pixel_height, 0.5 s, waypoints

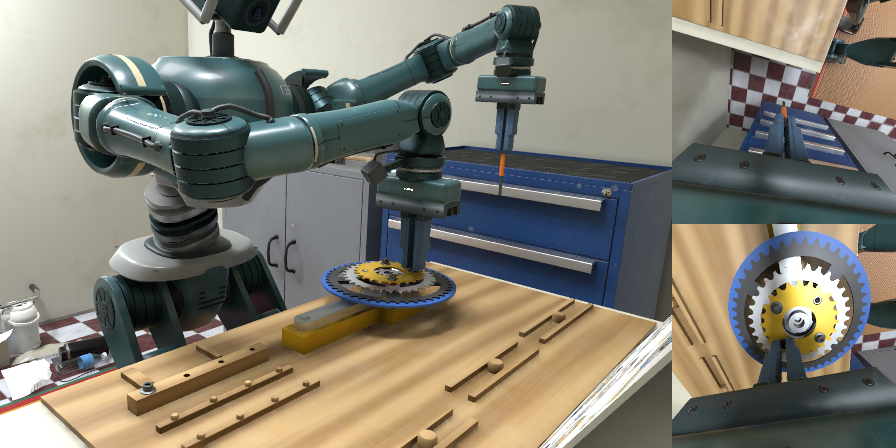R 120 237 786, 1 100 -1, -77 1 64, 8. L 313 88 1051, 0 100 0, -76 0 65, 4. Base. Camera 321, 1 23 97, 100 -4 0

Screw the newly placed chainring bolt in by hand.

R413259084501500501507 L504143233500500500496 B500500500
